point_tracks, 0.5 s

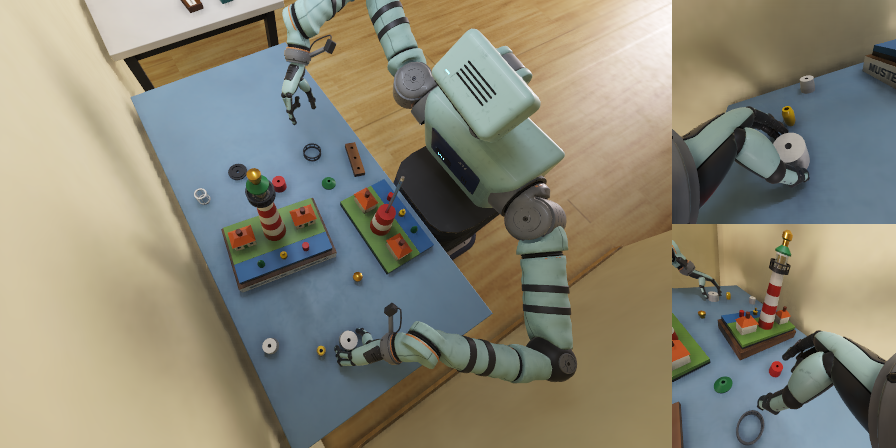R -85 -292 791, 28 62 73, -66 68 -32, 40, tips 13 3 105, 13 75 106, 5 37 62. L 33 288 744, -37 -1 93, 76 -58 29, 53, tips 13 -7 105, 18 -73 105, 4 -72 105. Base. Camera 819, 5 -39 -92
0: (283.7, 66.2, 0.703)
1: (310.3, 105.6, 0.801)
2: (294.4, 118.4, 0.782)
3: (0.013, 0.003, 0.105)
4: (0.013, 0.075, 0.106)
5: (0.005, 0.037, 0.062)
10: (371.5, 361.1, 0.632)
11: (359.0, 329.6, 0.754)
12: (337.0, 350.0, 0.733)
13: (0.013, -0.007, 0.105)
14: (0.018, -0.073, 0.105)
15: (0.004, -0.072, 0.105)
base: (0.000, 0.000, 0.000)

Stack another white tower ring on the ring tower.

0: (283.7, 66.2, 0.703)
1: (310.3, 105.6, 0.801)
2: (294.4, 118.5, 0.782)
5: (0.006, 0.037, 0.062)
10: (371.4, 361.0, 0.633)
11: (354.8, 333.5, 0.752)
12: (341.3, 346.0, 0.739)
13: (0.012, -0.015, 0.105)
14: (0.018, -0.062, 0.106)
15: (0.004, -0.062, 0.105)
